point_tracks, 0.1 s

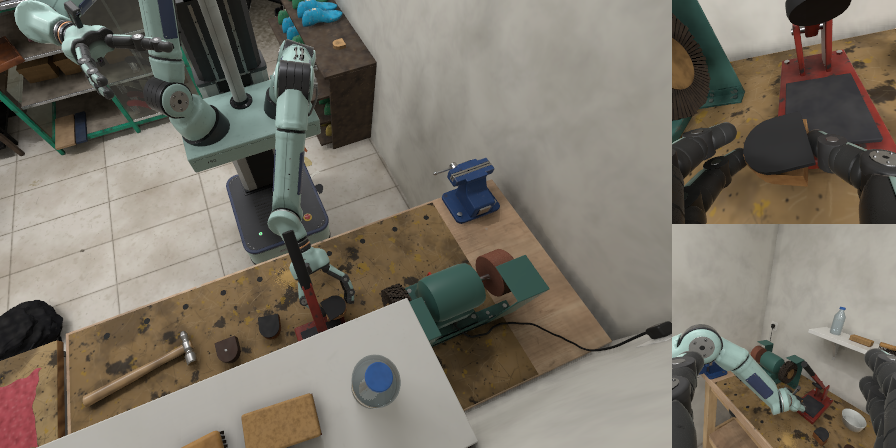R -446 -353 785, 88 44 -19, -47 72 -52, 152, tips 0 -92 177, 15 90 178, -15 90 178. L -15 232 1015, 45 89 12, -89 46 -3, 62, tips 0 32 179, 15 -56 178, -15 -48 181. Camera 1081, -3 -47 -88
0: (93.3, 45.2, 0.807)
1: (161.9, 46.1, 0.830)
2: (102.5, 83.8, 0.740)
3: (0.000, -0.092, 0.177)
4: (0.015, 0.090, 0.178)
5: (-0.015, 0.090, 0.178)
10: (310.8, 267.5, 1.001)
11: (317.3, 310.5, 1.014)
12: (342.6, 297.3, 1.016)
13: (0.000, 0.032, 0.179)
14: (0.015, -0.056, 0.178)
15: (-0.015, -0.048, 0.181)

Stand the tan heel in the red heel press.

0: (93.2, 45.2, 0.807)
1: (161.9, 46.0, 0.830)
2: (102.6, 83.7, 0.740)
10: (306.9, 281.3, 0.983)
11: (316.4, 323.6, 0.997)
12: (337.3, 312.4, 0.999)
13: (0.000, 0.021, 0.176)
15: (-0.015, -0.031, 0.179)
